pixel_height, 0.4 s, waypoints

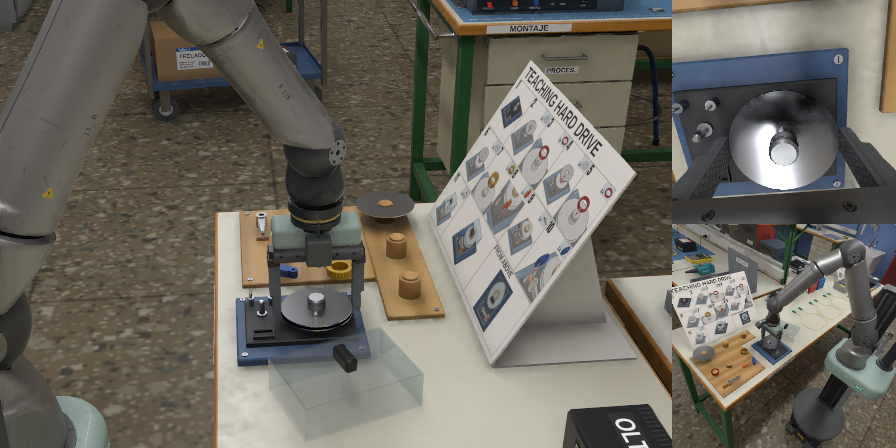R -24 675 1075, 0 100 0, 99 0 11, 94. Camera 712, 0 46 89, 100 0 0

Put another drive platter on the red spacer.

R315301036500500500511
